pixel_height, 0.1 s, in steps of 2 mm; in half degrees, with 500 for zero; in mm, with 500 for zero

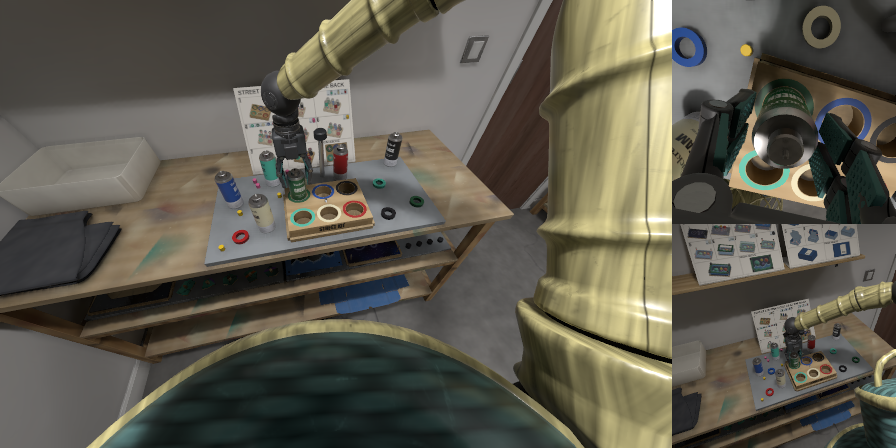R -121 425 546, 0 100 1, 98 0 22, 62. Camera 1377, 0 76 65, 100 0 0

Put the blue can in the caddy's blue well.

R291167492500500500500
